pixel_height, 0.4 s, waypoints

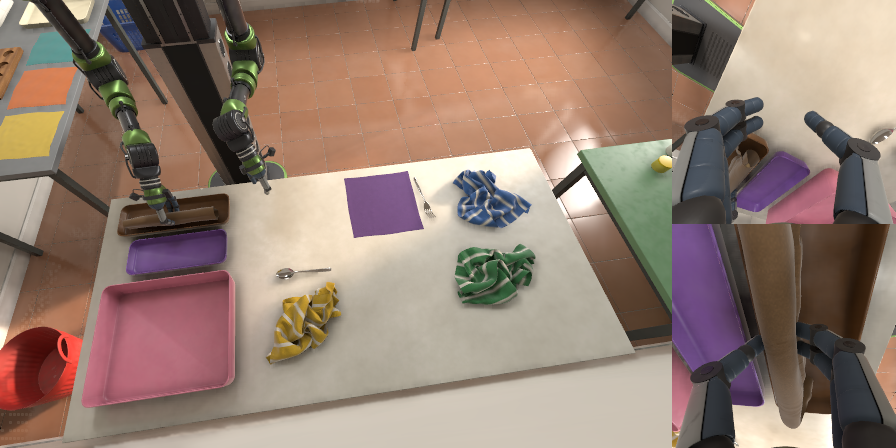R -597 995 527, 2 99 -13, -13 13 98, 28, tips 0 -28 145, 12 18 148, -12 18 147. L -269 915 602, 0 100 0, 62 0 -78, 45, tips 0 32 146, 12 -31 147, -12 -31 147. Base. Camera 1057, -1 90 44, 100 1 0

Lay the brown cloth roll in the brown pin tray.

R172216053499500500485t500524492i500481493m500482493 L260184142500500501501t500499500i500500500m500500500 B500501500
